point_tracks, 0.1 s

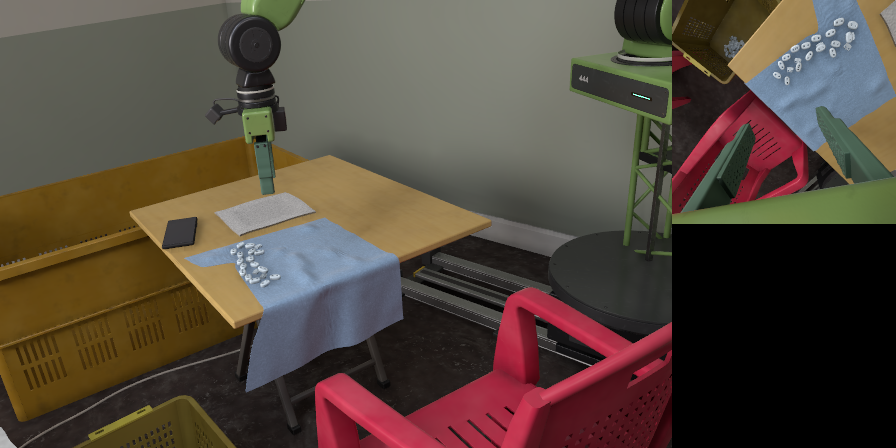R -121 -75 1099, 9 91 40, -7 -39 92, 74. Camera 1091, -9 -91 -41
0: (258.2, 114.8, 1.051)
1: (266.7, 189.8, 1.056)
2: (268.1, 172.4, 1.142)

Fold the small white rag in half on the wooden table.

0: (264.0, 112.3, 1.100)
1: (269.8, 181.3, 1.119)
2: (274.9, 170.5, 1.175)
